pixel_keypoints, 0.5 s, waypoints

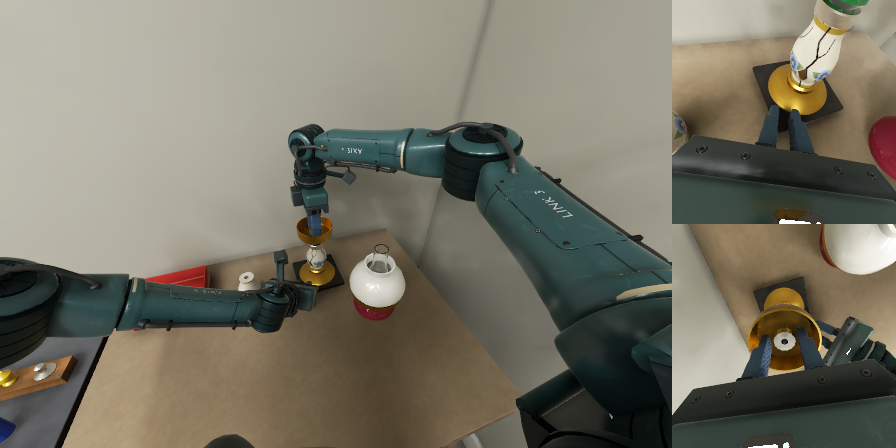R -53 9 613, 1 81 58, 30 56 -77, 37. L -84 158 645, 16 3 99, 98 12 -17, 15. Base. Camera 533, 0 -81 -59

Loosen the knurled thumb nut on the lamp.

R474438500486497491468511511 L450609501473593501460590501 B500500500
